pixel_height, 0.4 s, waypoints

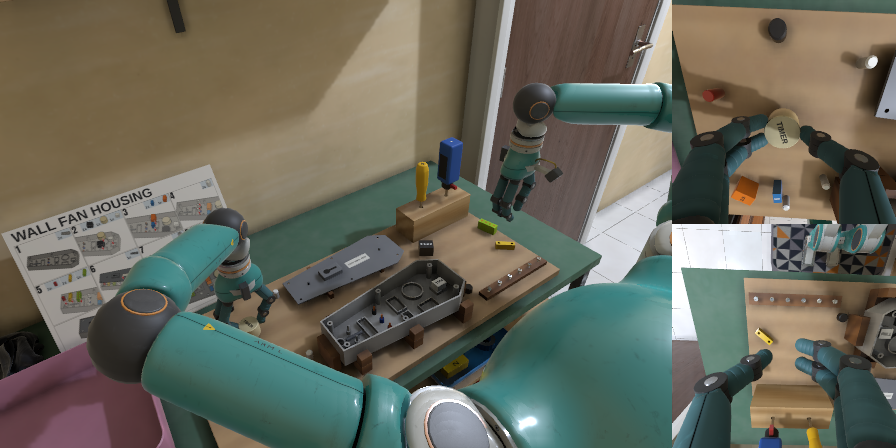R 336 563 761, 0 100 0, -80 0 -60, 24, tips 0 -21 146, 12 20 147, -12 20 147. L -225 666 571, -2 100 -1, 85 3 52, 33, tips 0 25 145, 12 -25 147, -12 -25 146. Base. Camera 736, -5 60 80, 100 7 0

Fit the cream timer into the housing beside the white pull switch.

R510208172500499500501t500499500i500500500m500500500 L290299105500499499485t500494499i500505499m500504499 B500500500
